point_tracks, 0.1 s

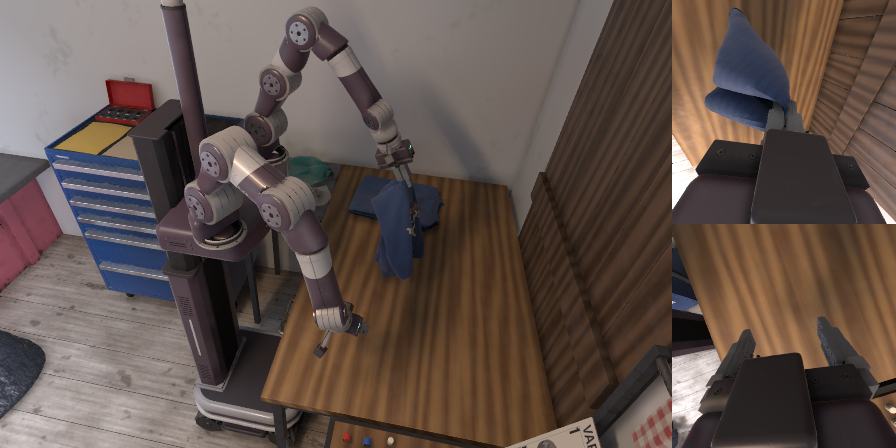R 32 269 1147, 20 32 93, 92 27 -29, 90. L 203 -122 1230, 42 73 54, 87 -15 -47, 7. Base. Camera 1865, 3 -77 -64
0: (338.5, 318.0, 1.036)
1: (328.2, 316.1, 1.163)
2: (366.2, 330.0, 1.132)
10: (390.8, 146.5, 1.165)
11: (409.9, 179.9, 1.223)
12: (401.0, 181.7, 1.236)
base: (0.000, 0.000, 0.000)

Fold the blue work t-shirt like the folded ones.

0: (336.4, 317.8, 1.029)
1: (324.4, 316.5, 1.155)
2: (363.3, 329.0, 1.128)
10: (381.5, 145.1, 1.164)
11: (396.2, 179.7, 1.230)
12: (387.6, 180.8, 1.240)
